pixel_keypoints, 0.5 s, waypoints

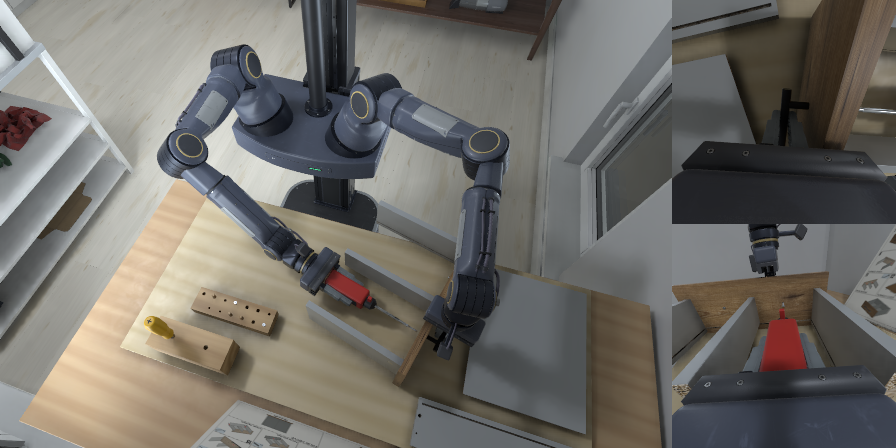R 41 167 956, 83 53 -19, -55 72 -42, 42. L 245 252 893, 1 55 84, -84 -46 30, 11. Base. Camera 988, -2 -51 -86

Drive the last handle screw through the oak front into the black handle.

R477561500522589497511614502 L619636500601659498610666502 B500500500
